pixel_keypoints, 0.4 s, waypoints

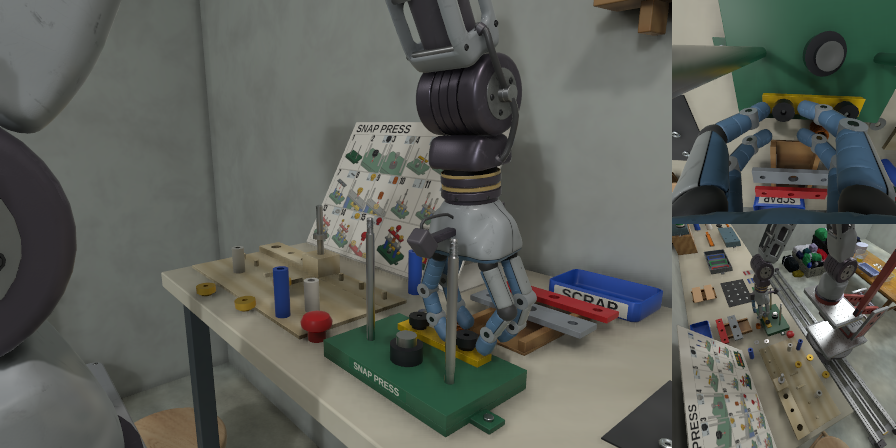R 155 116 532, 10 96 26, -64 -14 75, 30, tips 18 -23 146, 18 23 147, -18 23 147, -18 -23 147. Camera 1104, -2 -97 -22

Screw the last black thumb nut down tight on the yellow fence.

R635502501656665506619646497t500502500i500496500m500496500r500503500
